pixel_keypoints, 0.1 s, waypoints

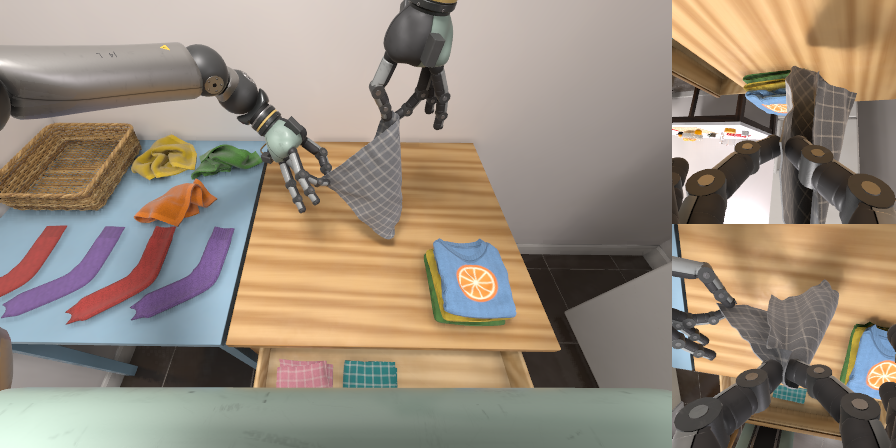R 96 -189 462, -15 57 81, 98 -4 20, 0, tips 0 -9 146, 23 78 145, 0 7 148, -23 78 145. L -23 -101 592, 71 64 30, 43 -73 54, 0, tips 0 10 146, 23 -85 142, 0 -8 148, -23 -78 145. Base. Head 0 54. Camera 1444, 0 -58 -82

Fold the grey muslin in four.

R584217505549334507563338503t500511495i500500500m500482492r500501500 L438363467482422491477433485t500489495i500500500m500518492r500500500 B500499500 E500500
